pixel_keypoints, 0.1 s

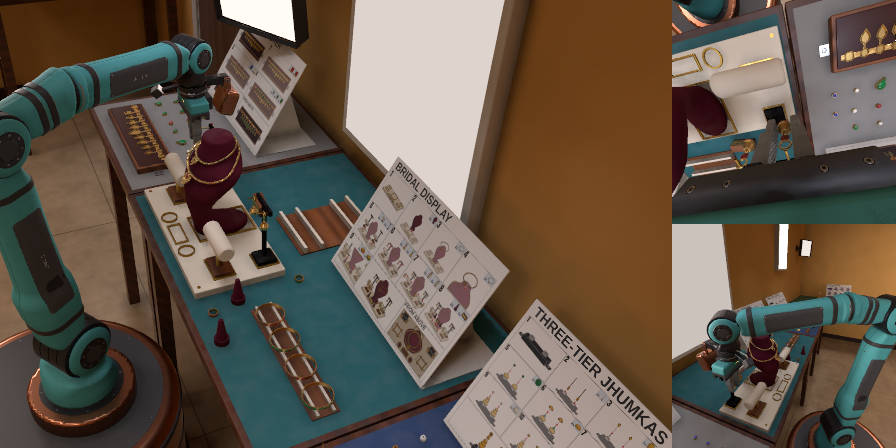R -356 -222 1856, -6 79 60, -45 -56 70, 19. Camera 1125, 6 -80 -60

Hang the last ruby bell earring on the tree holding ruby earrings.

R358305500362371504359366497
